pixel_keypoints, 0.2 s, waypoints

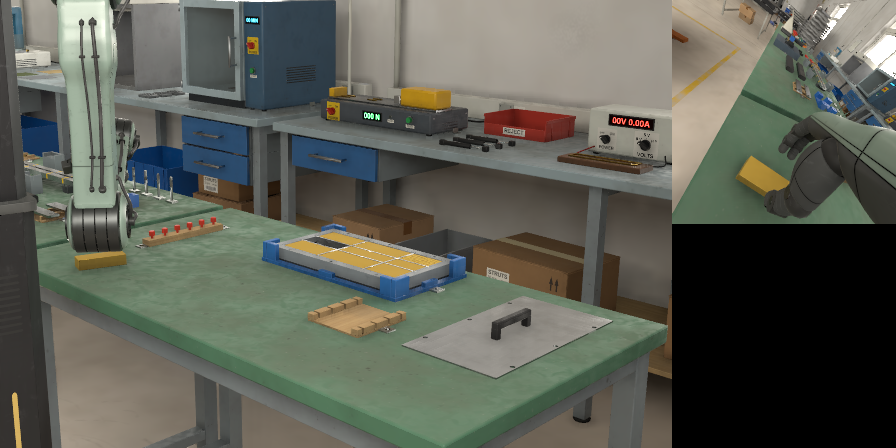R -510 22 2083, 0 97 25, -44 -22 87, 62, tips 20 15 149, 30 97 150, 8 97 150, -13 49 79. Base. Camera 624, 0 -97 -26

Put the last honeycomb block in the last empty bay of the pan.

R260440501268528502259515501t499500500i500500500m500500500r500500499 B500500500
